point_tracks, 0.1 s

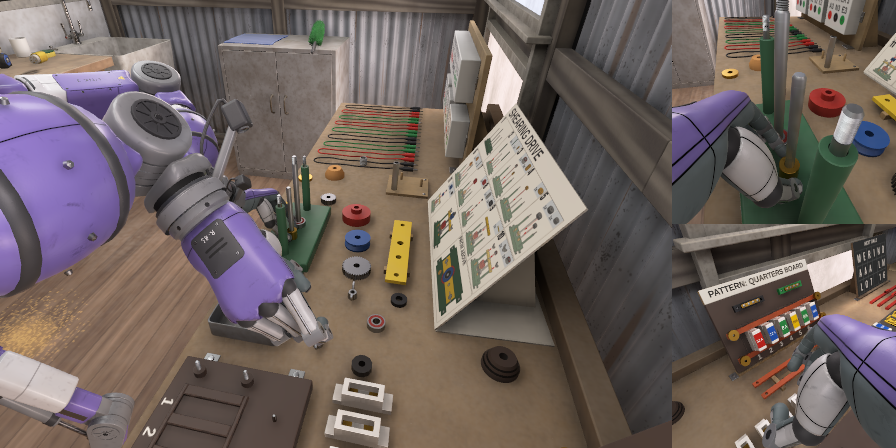R -19 85 383, 53 55 65, 37 53 -76, 25, tips 16 19 106, 16 74 108, 6 44 74, -10 40 66. L -99 13 825, 56 73 38, -20 57 -80, 15, tips 16 -26 124, 15 -68 125, 7 -44 68, -10 -41 62. Base. Camera 529, 0 -82 -58
0: (231.4, 246.7, 0.306)
1: (308.8, 293.4, 0.400)
2: (323.9, 325.0, 0.366)
3: (0.016, 0.019, 0.106)
4: (0.016, 0.074, 0.108)
5: (0.006, 0.044, 0.074)
6: (-0.010, 0.040, 0.066)
10: (252.4, 185.7, 0.780)
11: (286.1, 233.8, 0.811)
12: (291.0, 224.3, 0.839)
13: (0.016, -0.026, 0.124)
14: (0.015, -0.068, 0.125)
15: (0.007, -0.044, 0.068)
16: (-0.010, -0.041, 0.062)
base: (0.000, 0.000, 0.000)

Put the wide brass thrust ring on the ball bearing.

0: (231.3, 246.6, 0.306)
1: (308.8, 293.3, 0.400)
2: (323.9, 325.1, 0.366)
4: (0.017, 0.073, 0.108)
10: (252.4, 185.8, 0.780)
11: (286.0, 234.0, 0.810)
12: (291.1, 224.2, 0.839)
13: (0.015, -0.025, 0.124)
14: (0.015, -0.069, 0.125)
15: (0.007, -0.044, 0.070)
16: (-0.010, -0.040, 0.065)
